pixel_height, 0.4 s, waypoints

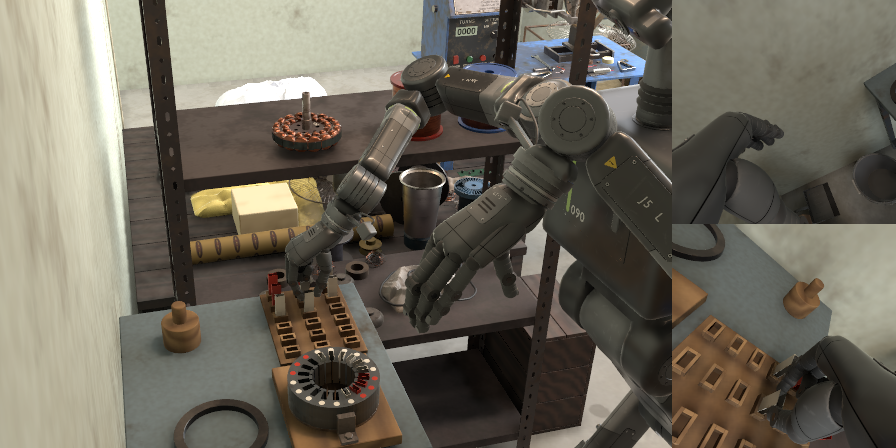R -53 907 1309, 0 100 0, -97 0 -25, 5, tips 15 32 124, 15 62 125, 6 43 74, -10 40 66, -21 39 59. L 136 532 753, 0 100 0, 94 0 34, 96, tips 15 12 123, 21 -106 124, 4 -106 125, -13 -107 122, -28 -104 102. Camera 964, 0 50 86, 100 0 0

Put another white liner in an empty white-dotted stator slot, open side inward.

R308276088500500500495t501509497i501491498m500500495r500500495l501500496 L461298432500500500500
